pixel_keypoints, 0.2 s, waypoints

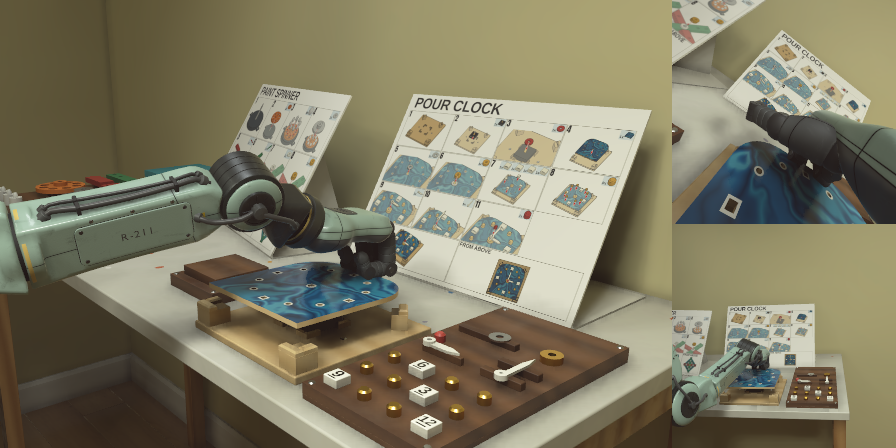R 39 90 951, 27 83 48, 72 -50 47, 0, tips 108 80 91, 27 51 75, 7 39 111, -13 45 69. Camera 1164, 0 -97 -24

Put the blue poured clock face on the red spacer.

R507492503523611501533599502t500500500i500499501m502499494r500500501
